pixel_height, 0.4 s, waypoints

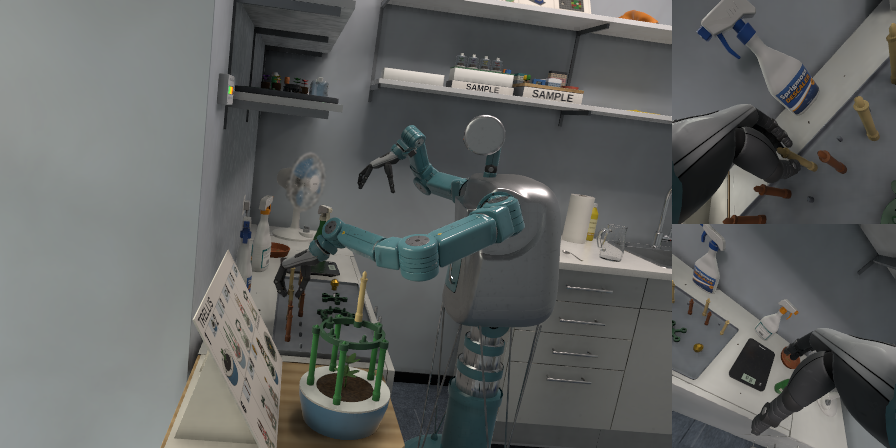R 181 259 1994, 0 100 0, -100 0 9, 96, tips 15 -12 123, 21 106 124, 4 106 125. L -63 519 1495, -3 100 0, 100 3 -7, 21, tips 15 -29 124, 21 -65 125, 4 -64 125. Base. Camera 607, 2 20 98, 99 -12 0

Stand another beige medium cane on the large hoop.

R376187347 L290291087500500500494t499497501i501503500m500504500 B500500500
